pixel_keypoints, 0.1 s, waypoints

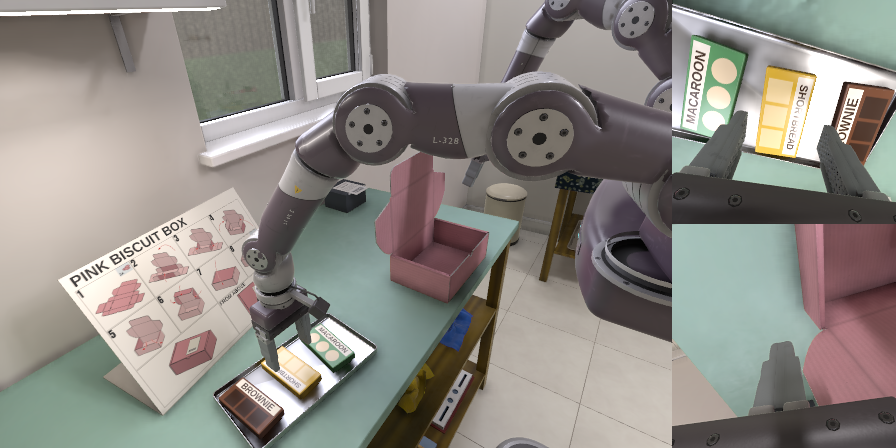R 384 -123 1054, -25 85 46, -64 21 -74, 0. L -88 234 683, 9 88 47, -66 40 -63, 70. Base. Camera 600, -8 -88 -47

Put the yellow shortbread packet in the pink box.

R649376500633435504628437498 L442635537434728536468683533 B500500500
